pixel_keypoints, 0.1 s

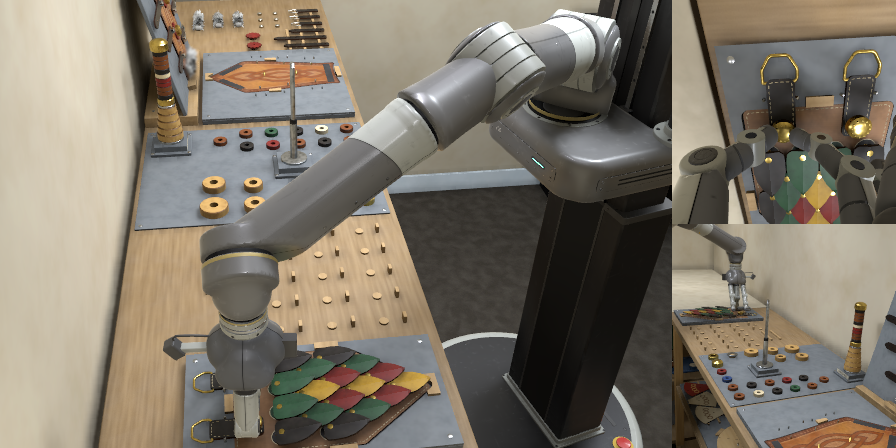R -117 261 1024, -2 79 62, -3 -62 79, 11, tips 0 -19 175, 30 117 164, 0 16 177, -30 112 167. Base. Camera 861, 2 -81 -59

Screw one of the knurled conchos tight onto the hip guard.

R409696502412791507420775496t500501500i500499500m500497500r500499501
